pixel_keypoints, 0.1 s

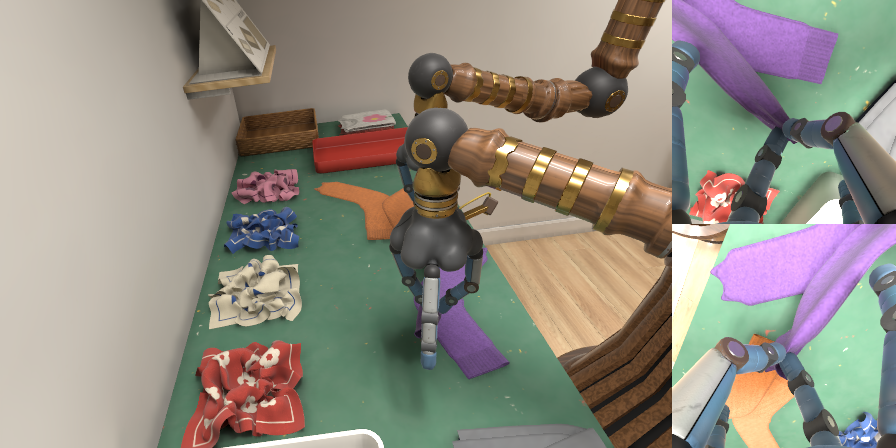R 205 -41 992, 10 85 52, -99 1 17, 0, tips 0 -11 177, 116 0 177, 1 6 180, -116 0 177. L 160 130 728, 11 84 53, 96 5 -27, 0, tips 0 12 177, 115 0 177, 2 -5 180, -116 0 177. Base. Camera 644, -10 -84 -52

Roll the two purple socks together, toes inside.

R597402501602475501590475502t500527481i500500500m499458463r500500500 L606533503611624502598621503t500475482i500500500m498543463r500500500 B500500500
